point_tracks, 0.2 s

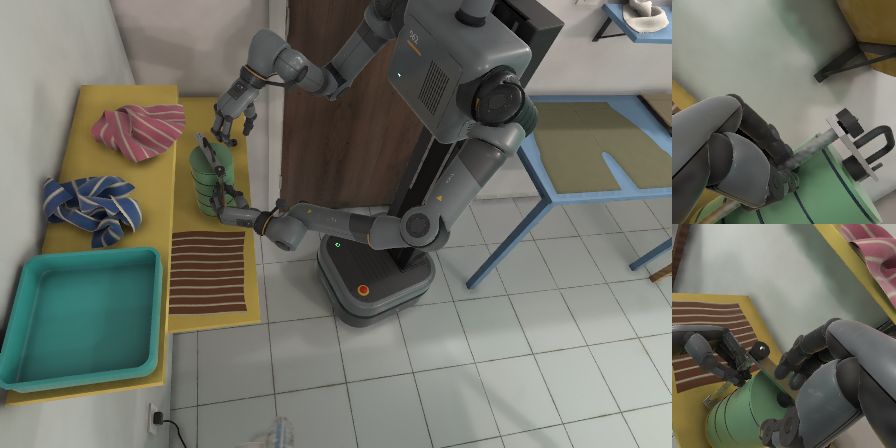R -248 -222 1028, -18 58 80, -70 49 -52, 40, tips 17 18 123, 26 75 125, 6 75 124, -13 40 67. L -300 -96 1086, -47 -77 43, 87 -33 37, 0, tips 17 -42 123, 24 -53 124, 6 -51 123, -13 -56 120. Base. Camera 1026, 14 -56 -82
0: (235.0, 94.5, 0.932)
1: (245.5, 129.7, 1.043)
2: (225.5, 138.9, 1.012)
3: (0.017, 0.018, 0.123)
4: (0.026, 0.075, 0.125)
5: (0.006, 0.075, 0.124)
6: (-0.013, 0.040, 0.067)
10: (238.1, 221.7, 1.034)
11: (225.0, 185.7, 1.089)
12: (217.7, 187.9, 1.082)
13: (0.017, -0.042, 0.123)
14: (0.024, -0.053, 0.124)
15: (0.006, -0.051, 0.123)
16: (-0.013, -0.056, 0.120)
base: (0.000, 0.000, 0.000)

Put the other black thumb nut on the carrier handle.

0: (238.8, 88.2, 0.957)
1: (249.3, 123.7, 1.067)
2: (228.4, 131.2, 1.038)
4: (0.026, 0.076, 0.124)
6: (-0.013, 0.041, 0.066)
10: (238.2, 221.7, 1.033)
11: (225.2, 185.6, 1.089)
12: (217.9, 187.8, 1.081)
13: (0.022, -0.065, 0.112)
14: (0.022, -0.035, 0.115)
15: (0.006, -0.053, 0.125)
16: (-0.013, -0.052, 0.119)
